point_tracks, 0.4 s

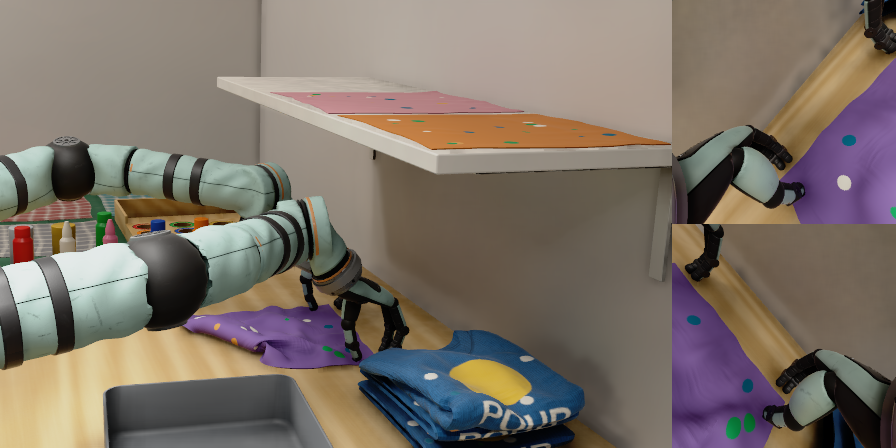R 46 165 1224, 0 97 24, 92 -10 39, 27, tips 13 20 105, 18 59 105, 4 60 105. L -14 119 1415, 0 97 24, -96 7 -28, 27, tips 12 -20 104, 18 -59 105, 3 -59 105. Base. Camera 1232, 3 -97 -23
0: (370.5, 261.2, 1.194)
1: (353.7, 352.0, 1.215)
2: (385.9, 346.6, 1.233)
3: (0.013, 0.020, 0.105)
4: (0.018, 0.059, 0.105)
5: (0.004, 0.060, 0.105)
10: (325.6, 224.5, 1.387)
11: (310.7, 303.0, 1.409)
12: (340.6, 300.1, 1.422)
13: (0.012, -0.020, 0.104)
14: (0.018, -0.059, 0.105)
15: (0.003, -0.059, 0.105)
base: (0.000, 0.000, 0.000)

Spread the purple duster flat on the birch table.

0: (369.4, 262.7, 1.194)
1: (356.0, 353.0, 1.216)
2: (381.8, 348.6, 1.231)
3: (0.013, 0.025, 0.105)
4: (0.018, 0.055, 0.105)
5: (0.004, 0.055, 0.105)
10: (324.3, 226.4, 1.388)
11: (312.5, 304.5, 1.411)
12: (336.5, 302.2, 1.422)
13: (0.013, -0.024, 0.104)
14: (0.018, -0.054, 0.105)
15: (0.003, -0.054, 0.105)
base: (0.000, 0.000, -0.001)
